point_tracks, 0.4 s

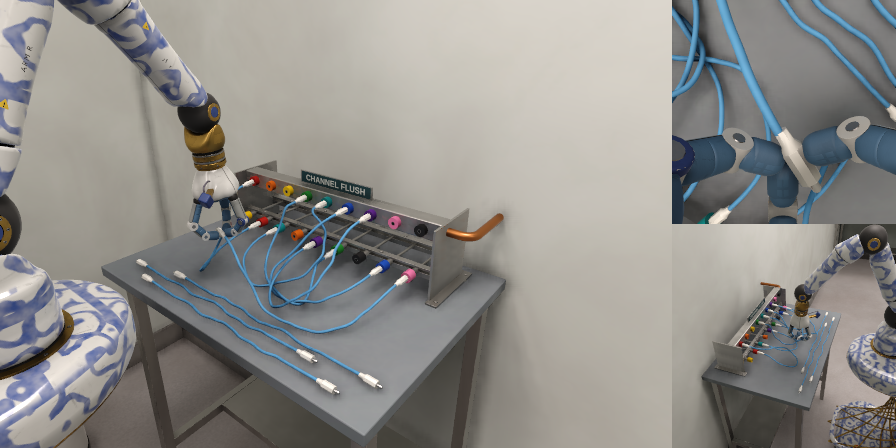R -224 24 932, 9 90 44, -89 -12 43, 7, tips 0 -9 132, 19 10 131, -5 2 133. Base. Camera 511, 0 -91 -41
0: (213.1, 179.3, 0.880)
1: (230.4, 235.5, 0.926)
2: (219.8, 233.7, 0.938)
3: (0.000, -0.009, 0.132)
4: (0.019, 0.010, 0.131)
5: (-0.005, 0.002, 0.133)
base: (0.000, 0.000, 0.000)

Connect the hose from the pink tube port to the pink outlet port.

0: (244.1, 175.8, 0.858)
1: (262.1, 232.7, 0.906)
2: (256.1, 230.4, 0.919)
3: (0.000, -0.006, 0.130)
4: (0.014, 0.008, 0.129)
5: (0.003, -0.002, 0.128)
